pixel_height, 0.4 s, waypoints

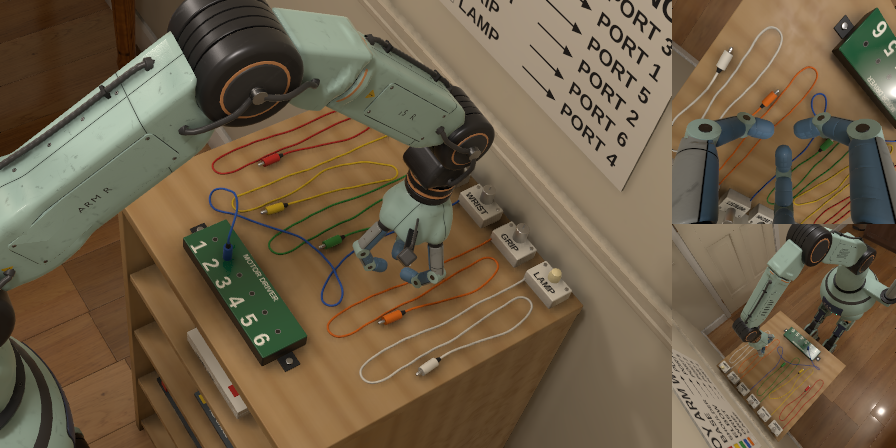R 206 1153 794, -13 98 -12, -72 0 70, 24, tips 0 -20 133, 17 10 133, -18 10 133. Base. Camera 1249, 9 80 60, 99 -11 0

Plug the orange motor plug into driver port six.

R409291049497482528501t500500500i500500500m500501500 B500500500
